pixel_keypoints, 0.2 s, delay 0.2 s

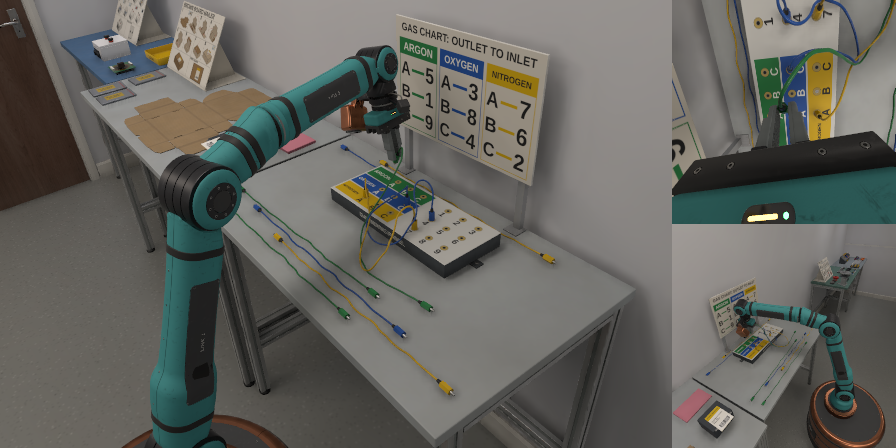R 147 -176 1409, 24 88 41, -73 44 -52, 13. Base. Camera 1717, -8 -81 -57

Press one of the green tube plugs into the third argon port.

R563361532586423508581428513 B500500500
